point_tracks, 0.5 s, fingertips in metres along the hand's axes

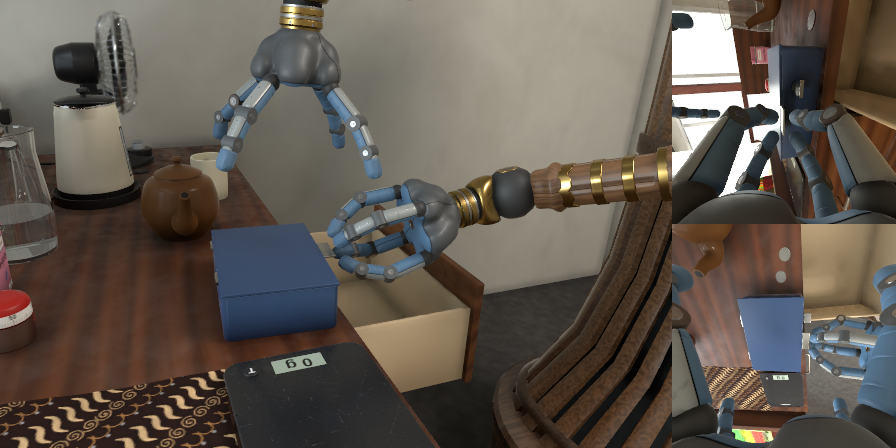R -68 -96 778, -11 94 32, 85 26 -46, 195, tips 0 -137 159, 138 0 162, 0 138 162, -138 0 162. L 13 32 795, -94 29 -16, -4 38 93, 29, tips 0 25 179, 25 0 179, 0 -24 179, -25 0 179. Camera 611, 2 -93 -36
0: (295.8, 73.7, 0.740)
1: (233.1, 144.2, 0.828)
2: (352.2, 173.6, 0.728)
3 thumb: (0.000, -0.137, 0.159)
4 index: (0.138, 0.000, 0.162)
5 middle: (0.000, 0.138, 0.162)
6 ring: (-0.138, 0.000, 0.162)
10: (416.8, 221.0, 0.815)
11: (342.6, 249.6, 0.818)
12: (344.5, 238.5, 0.773)
13 thumb: (0.000, 0.025, 0.179)
14 index: (0.025, 0.000, 0.179)
15 middle: (0.000, -0.024, 0.179)
16 ring: (-0.025, 0.000, 0.179)

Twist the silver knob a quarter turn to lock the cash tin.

0: (276.1, 128.5, 0.731)
1: (211.4, 193.6, 0.814)
2: (332.1, 230.9, 0.721)
10: (422.5, 203.0, 0.860)
11: (350.4, 225.2, 0.860)
12: (354.3, 212.7, 0.815)
